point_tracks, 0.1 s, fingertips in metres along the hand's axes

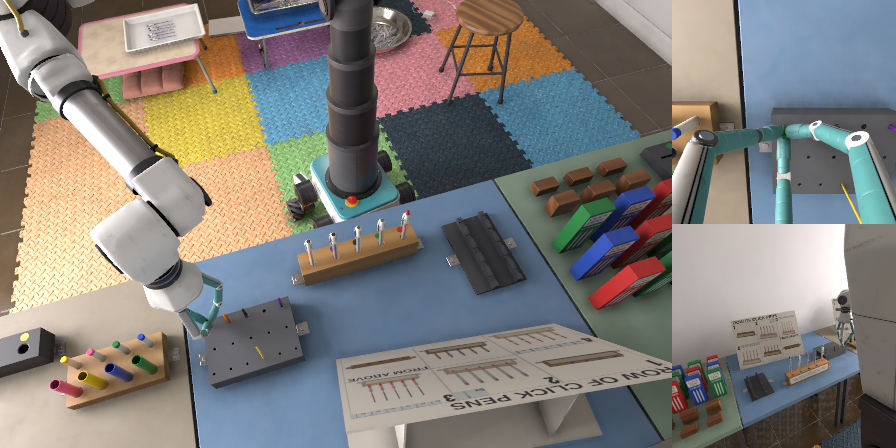R -236 176 762, 4 54 84, 97 17 -15, 2, tips 0 -8 199, 7 4 199, -5 3 200. Camera 1556, -4 -54 -84
0: (182.1, 293.6, 0.661)
1: (199.5, 318.3, 0.763)
2: (210.9, 320.8, 0.760)
3 thumb: (0.000, -0.008, 0.199)
4 index: (0.007, 0.004, 0.199)
5 middle: (-0.005, 0.003, 0.200)

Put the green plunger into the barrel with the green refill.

0: (180.8, 292.2, 0.656)
1: (199.0, 317.5, 0.759)
2: (209.3, 319.7, 0.756)
3 thumb: (0.000, -0.006, 0.199)
4 index: (0.005, 0.003, 0.198)
5 middle: (-0.002, 0.001, 0.198)
